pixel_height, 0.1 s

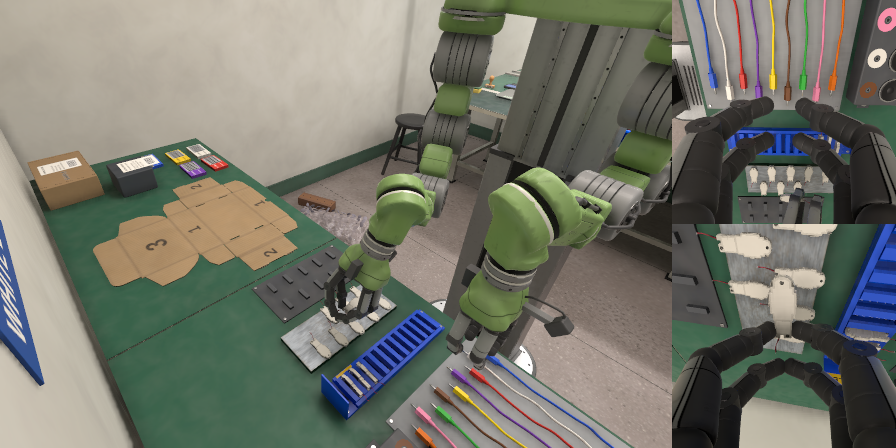R 26 551 472, -35 93 -13, 71 17 -68, 10, tips 19 -13 146, 18 13 146, -18 6 143, -18 -6 143. L 225 472 337, 0 100 0, -75 -1 -66, 18, tips 18 17 146, 18 -17 147, -18 -16 146, -18 17 146. Base. Camera 636, 1 59 81, 100 -2 0

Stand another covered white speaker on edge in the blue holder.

R353315088498457521490t500511495i500483493m500493496r500508496 L474346164500500500501t500501501i500500500m500500500r500500500 B500500500
